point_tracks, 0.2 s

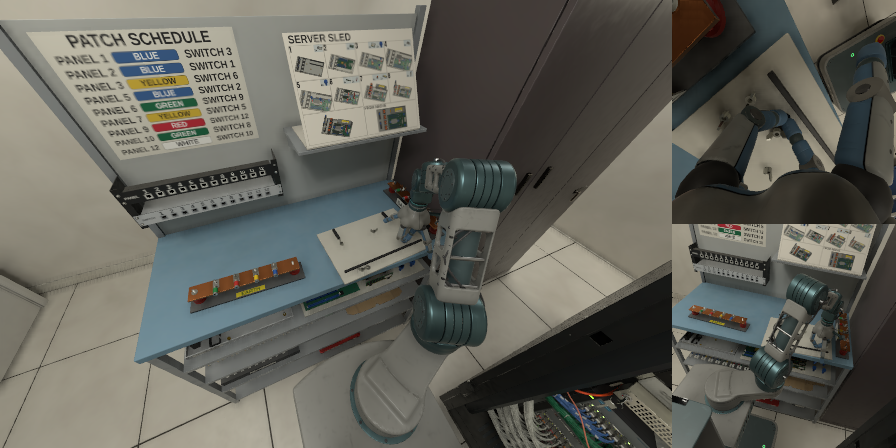R 272 55 864, 0 71 70, -82 40 -41, 0, tips 0 -7 157, 113 0 147, 0 9 158, -113 0 147. Base. Camera 674, 0 -71 -70
0: (413.3, 214.1, 0.780)
1: (407.3, 236.0, 0.868)
2: (403.7, 238.3, 0.860)
3: (0.000, -0.007, 0.157)
4: (0.113, 0.000, 0.147)
5: (0.000, 0.009, 0.158)
6: (-0.113, 0.000, 0.147)
base: (0.000, 0.000, 0.000)

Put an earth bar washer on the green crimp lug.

0: (414.5, 205.9, 0.752)
1: (408.2, 229.4, 0.840)
2: (404.5, 231.7, 0.832)
3: (0.000, -0.002, 0.155)
4: (0.109, 0.000, 0.150)
5: (0.000, 0.001, 0.154)
6: (-0.109, 0.000, 0.150)
